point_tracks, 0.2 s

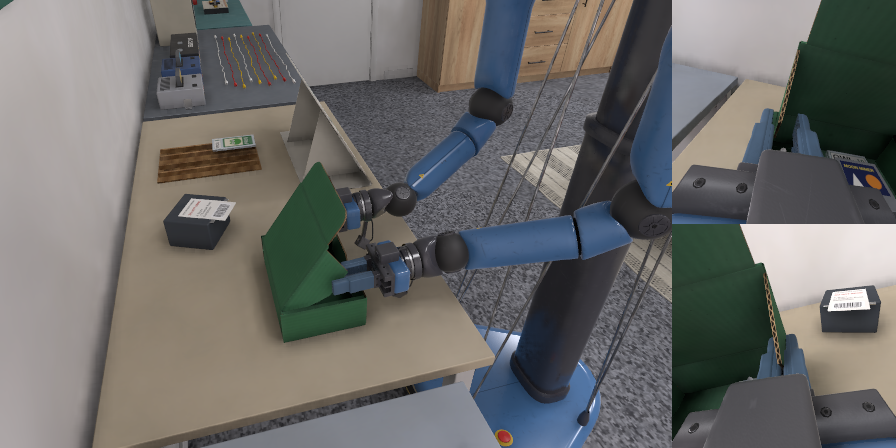R -78 -14 1007, -97 18 -14, -21 -54 81, 7. L 0 100 842, -96 21 -21, -29 -57 76, 25. Base. Camera 1492, -1 -81 -58
0: (353.1, 206.8, 1.024)
1: (299.5, 219.9, 0.996)
2: (297.6, 213.3, 1.018)
10: (397.7, 263.6, 0.866)
11: (331.6, 270.8, 0.859)
12: (338.9, 287.5, 0.825)
base: (0.000, 0.000, 0.000)

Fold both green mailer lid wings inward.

0: (353.5, 207.0, 1.023)
1: (299.5, 218.7, 0.998)
2: (298.1, 213.7, 1.015)
10: (424.3, 257.1, 0.878)
11: (359.3, 264.0, 0.870)
12: (367.6, 280.2, 0.836)
